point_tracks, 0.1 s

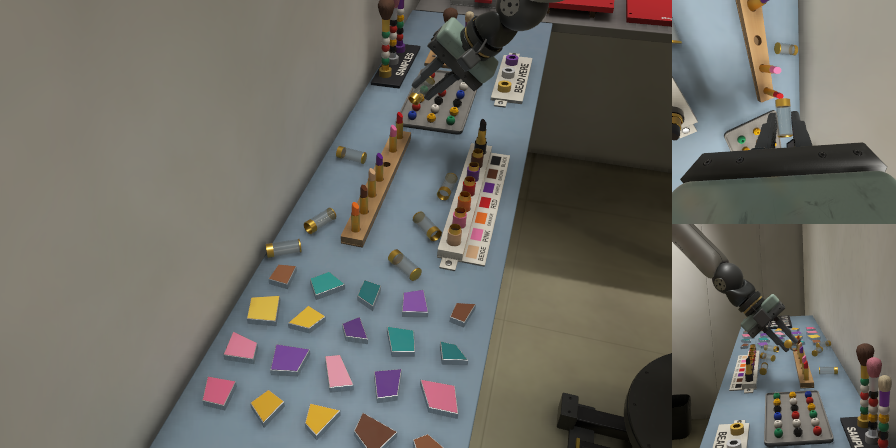R 157 -241 1162, -56 41 72, -74 -63 -22, 20. Base. Camera 689, -3 -77 -64
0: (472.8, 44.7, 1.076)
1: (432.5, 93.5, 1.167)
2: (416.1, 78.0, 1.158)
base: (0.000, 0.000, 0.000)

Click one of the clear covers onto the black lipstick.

0: (495.1, 50.8, 1.050)
1: (446.8, 87.5, 1.147)
2: (438.2, 82.0, 1.137)
